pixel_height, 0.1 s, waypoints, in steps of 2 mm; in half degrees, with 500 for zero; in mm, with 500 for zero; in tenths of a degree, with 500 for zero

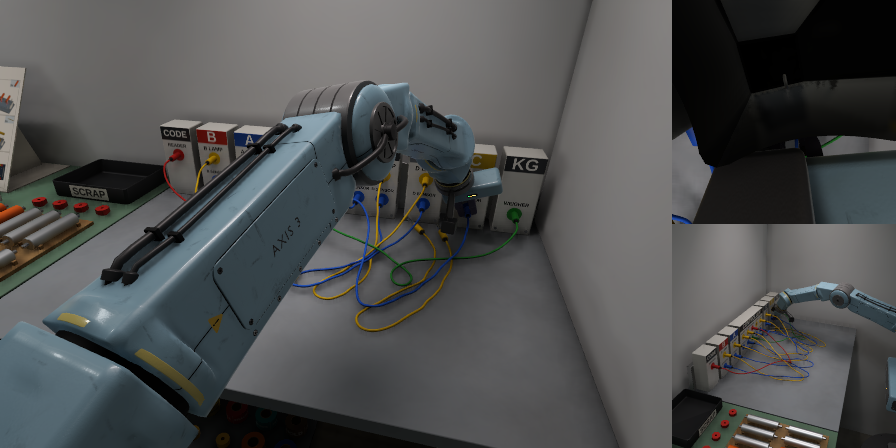R 261 366 757, 41 82 40, 91 -34 -24, 11. Base. Camera 1238, 1 47 88, 100 -1 0

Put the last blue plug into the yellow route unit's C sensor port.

R463209435501500499510 B500500500
